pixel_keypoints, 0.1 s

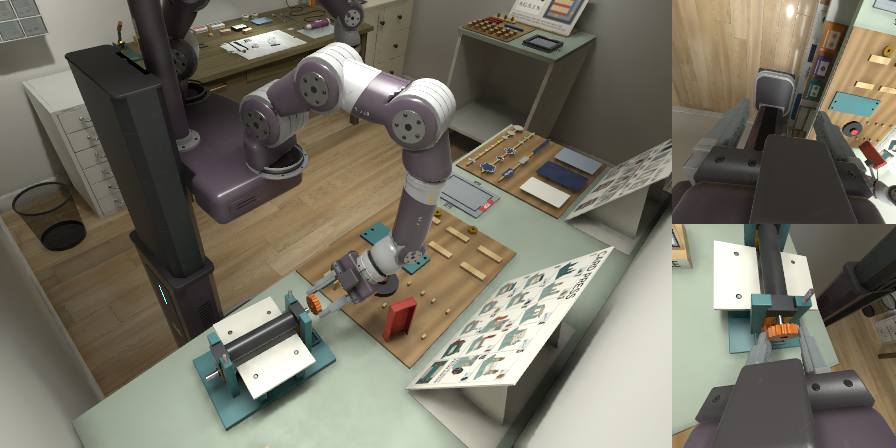R -35 164 865, -78 56 29, -50 -83 25, 41. L 21 -348 1139, -5 72 69, 70 52 -49, 94. Base. Camera 1679, 5 -72 -69

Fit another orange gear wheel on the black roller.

R526574507489634508477602505 L509249500 B500500500
